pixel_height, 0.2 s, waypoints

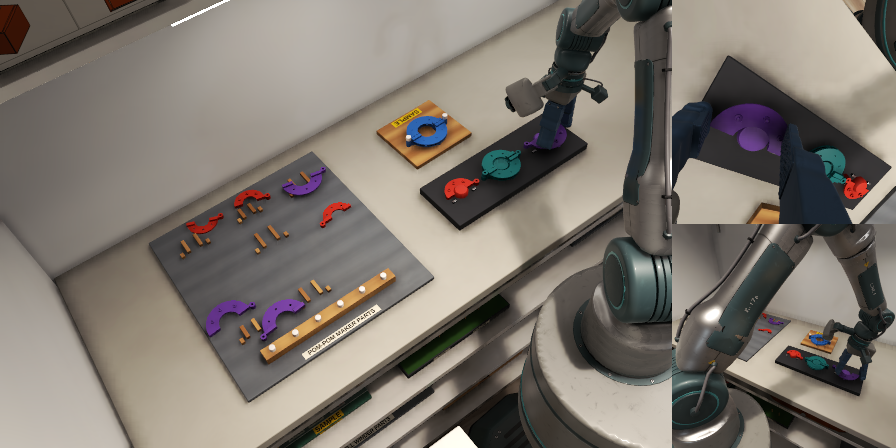R 336 1019 982, -15 97 -19, -59 -24 -77, 75. Base. Camera 1074, -9 78 61, 99 11 0

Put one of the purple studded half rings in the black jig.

R544141055500500500496 B501500500
